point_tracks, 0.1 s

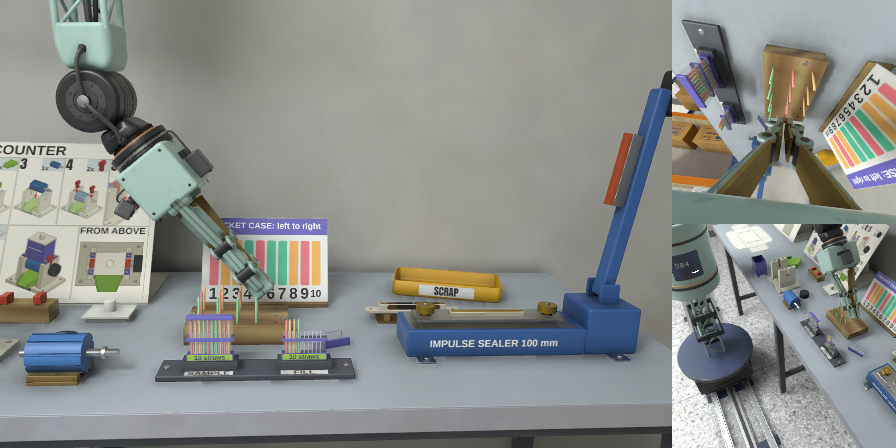R -119 86 853, 62 76 21, -9 -20 98, 3. Camera 332, 3 -98 -19
0: (202.6, 219.7, 0.827)
1: (255.4, 282.7, 0.841)
2: (256.1, 278.2, 0.864)

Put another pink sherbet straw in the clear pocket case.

0: (203.0, 219.7, 0.827)
1: (255.9, 282.9, 0.840)
2: (256.7, 278.2, 0.864)
